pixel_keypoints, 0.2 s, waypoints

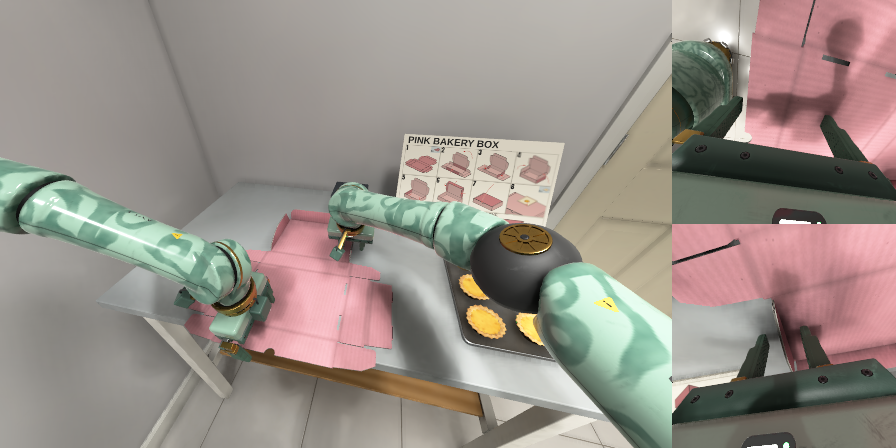R 46 59 640, 8 48 87, -98 -12 15, 44. L -162 210 466, 3 70 71, 19 -71 68, 108. Base. Head 12 37. Camera 458, 0 -79 -61

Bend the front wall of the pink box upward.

R514501501525532502506528500 L403612508 B500500500
